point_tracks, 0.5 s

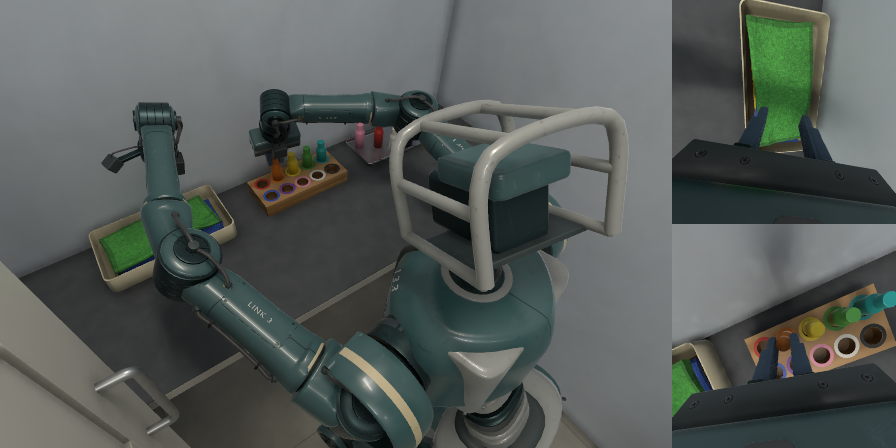R -155 -165 1063, -13 36 92, 92 -29 25, 18. L -372 -58 900, -25 60 76, -39 -78 49, 44. Base. Camera 781, -2 -67 -75
0: (274.0, 131.2, 0.953)
1: (266.8, 159.8, 1.059)
2: (281.1, 156.1, 1.068)
10: (157.9, 155.5, 0.809)
11: (158.9, 184.9, 0.916)
12: (164.6, 207.3, 0.884)
base: (0.000, 0.000, 0.000)

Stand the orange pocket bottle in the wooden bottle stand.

0: (274.7, 135.3, 0.962)
1: (268.6, 163.1, 1.068)
2: (280.6, 159.8, 1.076)
